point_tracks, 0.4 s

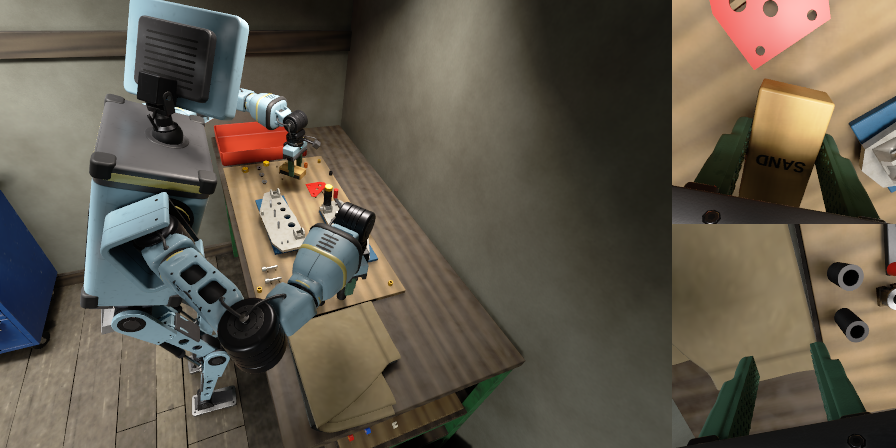R 24 150 886, -8 74 67, -34 -65 68, 41. L -166 -219 1413, -8 74 66, -42 58 -70, 49. Base. Camera 903, 9 -74 -67
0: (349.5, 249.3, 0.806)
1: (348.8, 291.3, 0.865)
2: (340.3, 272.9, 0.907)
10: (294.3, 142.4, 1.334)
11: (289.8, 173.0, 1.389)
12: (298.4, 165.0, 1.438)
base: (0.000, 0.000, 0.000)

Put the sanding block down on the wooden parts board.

0: (349.6, 249.3, 0.806)
1: (348.9, 291.4, 0.865)
2: (340.3, 272.9, 0.907)
10: (295.1, 143.4, 1.413)
11: (291.8, 171.9, 1.471)
12: (297.9, 165.2, 1.514)
